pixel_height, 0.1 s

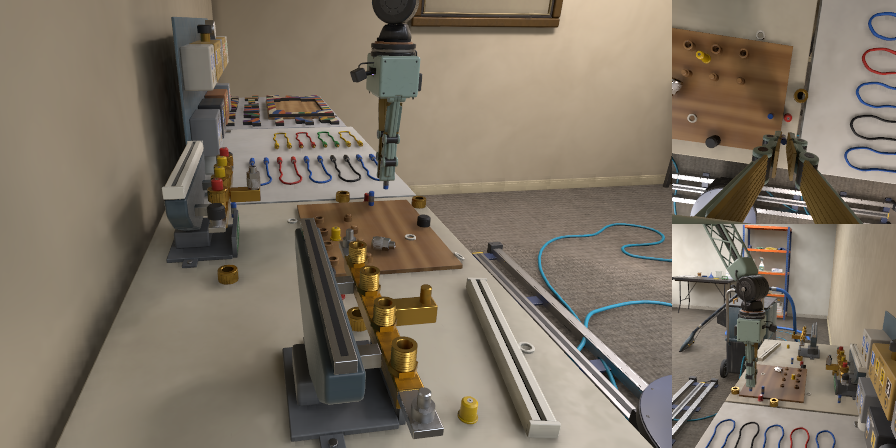R 114 301 1022, -1 100 0, -16 0 99, 11. Base. Camera 379, 0 39 92, 100 -1 0

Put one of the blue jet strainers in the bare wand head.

R384161107500500499498 B500500500
